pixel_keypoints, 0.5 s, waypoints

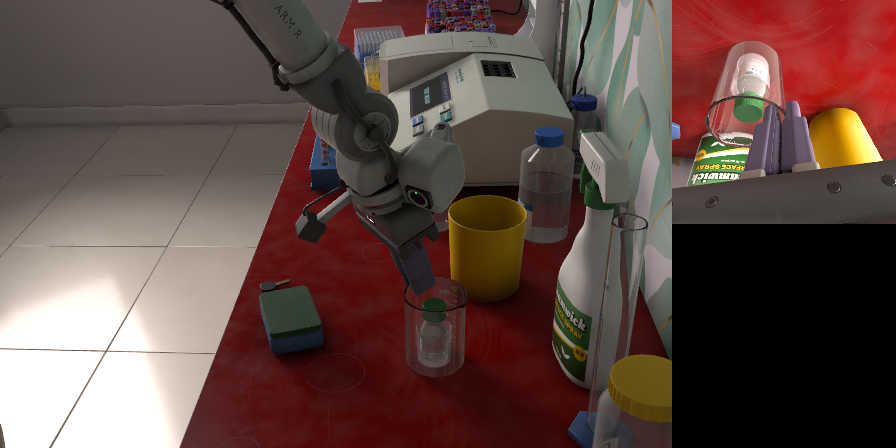R 95 62 905, 35 74 57, -44 -41 80, 6. Camera 594, -6 -88 -48

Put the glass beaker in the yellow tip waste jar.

R562331469597465479586456473
